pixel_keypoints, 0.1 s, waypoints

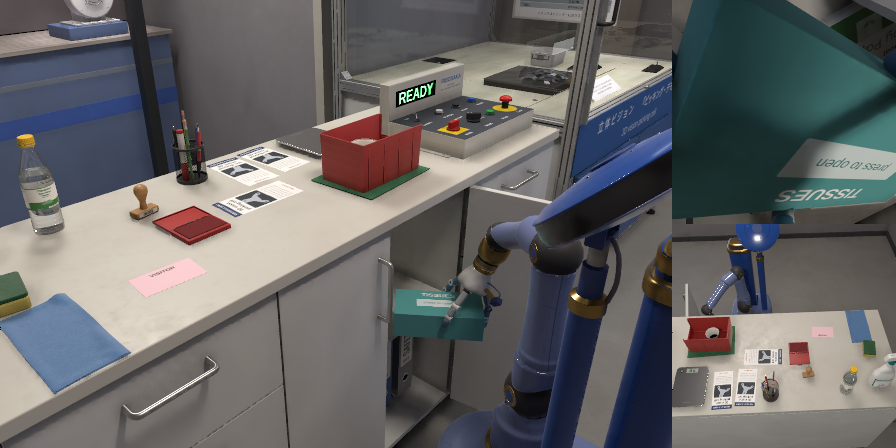R 327 237 1541, -34 82 46, -93 -36 -5, 133, tips 0 -77 148, 65 36 148, -63 35 148. Camera 1476, -2 -89 -45

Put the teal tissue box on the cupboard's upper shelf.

R616571521619637517575599538t500514503i479492504m521490503
